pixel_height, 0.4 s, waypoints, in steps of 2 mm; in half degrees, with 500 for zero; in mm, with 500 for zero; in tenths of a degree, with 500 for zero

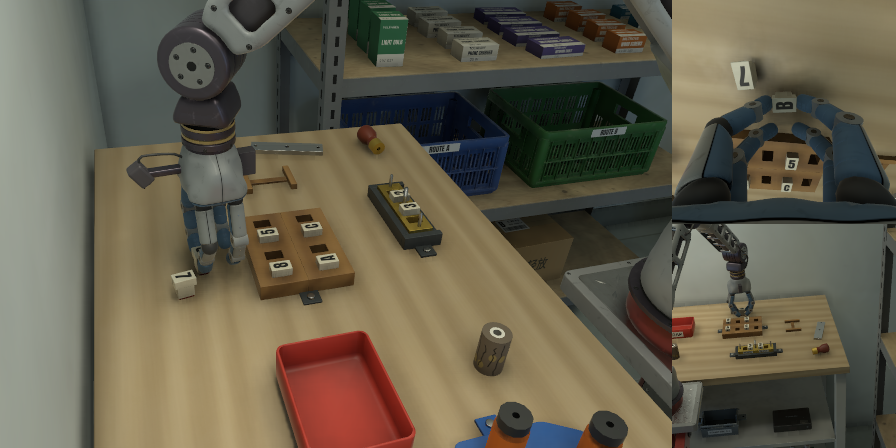R -123 469 612, -1 100 0, -43 0 90, 23, tips 18 -19 147, 18 20 147, -18 17 147, -18 -16 147. Base. Camera 1299, 4 57 82, 100 -6 0

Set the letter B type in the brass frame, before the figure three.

R214228431500501500482t500515495i500479492m500484493r500514493 B500500500
